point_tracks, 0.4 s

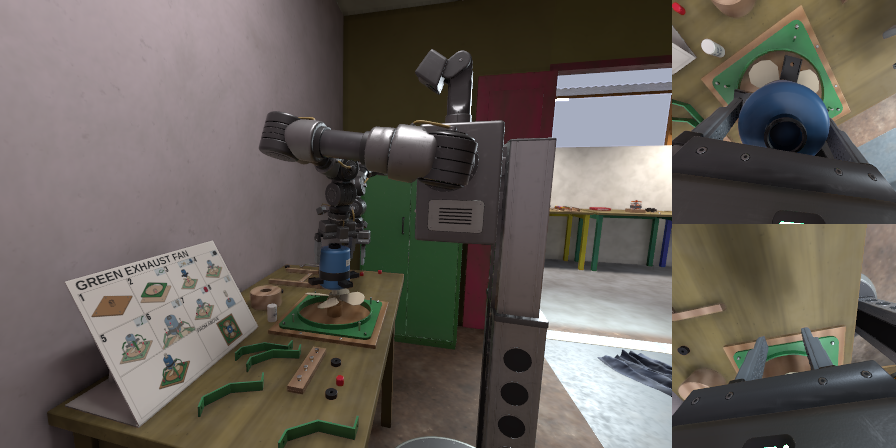R 73 144 1249, -1 99 14, 97 4 -23, 48. L -6 106 1037, -10 95 31, 87 -7 49, 110. Base. Camera 459, 0 -99 -14
0: (354.3, 229.5, 1.233)
1: (345.3, 259.5, 1.257)
2: (362.5, 260.6, 1.241)
10: (336.9, 220.4, 1.000)
11: (350.3, 253.5, 1.068)
12: (315.0, 258.2, 1.005)
base: (0.000, 0.000, 0.000)

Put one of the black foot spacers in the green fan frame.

0: (335.1, 233.0, 1.255)
1: (326.5, 262.7, 1.273)
2: (342.0, 264.2, 1.254)
10: (338.0, 205.1, 0.981)
11: (351.5, 239.8, 1.049)
12: (315.7, 243.7, 0.985)
